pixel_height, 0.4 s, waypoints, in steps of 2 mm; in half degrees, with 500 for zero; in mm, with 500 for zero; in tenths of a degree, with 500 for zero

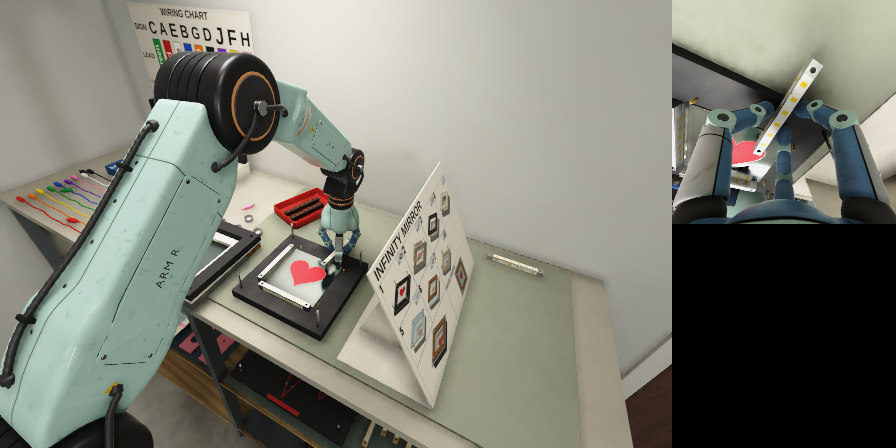R 23 557 608, 0 100 -1, 85 -1 -53, 27, tips 0 -22 147, 19 11 147, -19 11 147. Base. Camera 1445, 2 61 79, 100 -3 0

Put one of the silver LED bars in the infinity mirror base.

R338250444500500500490t500505500i496497500m504497500 B500500500
